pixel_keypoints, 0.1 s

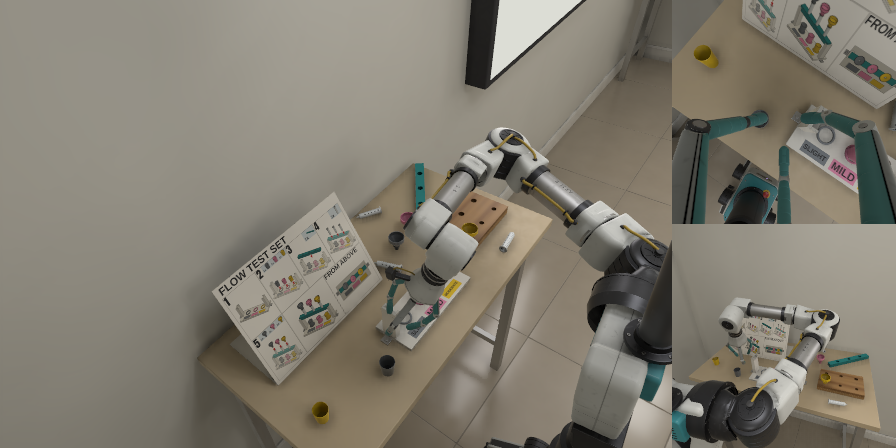R 142 231 1171, -29 63 72, 58 -49 65, 52, tips 0 -32 199, 28 16 199, -28 16 199. Base. Camera 1133, -11 -71 -69

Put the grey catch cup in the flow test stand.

R576644492545699486559663494i499500500m500500500
